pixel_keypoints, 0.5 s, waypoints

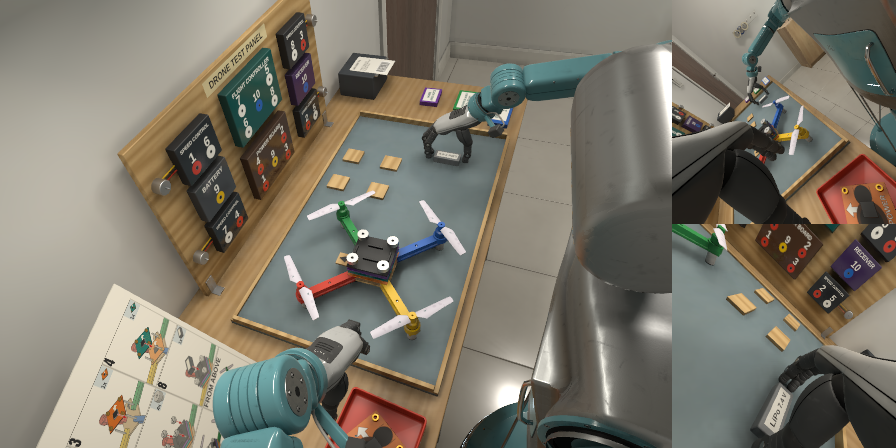R 271 -168 1103, 11 65 75, -91 -24 34, 70, tips 15 5 125, 24 91 126, 6 89 125. L 12 213 607, 11 65 75, -40 72 -57, 96, tips 15 12 123, 21 -104 125, 4 -106 125. Base. Camera 778, -11 -65 -75

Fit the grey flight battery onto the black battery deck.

R614334500622399504597392496t500502500i500483500m500495500 L498674500t500500500i500499500m500501500
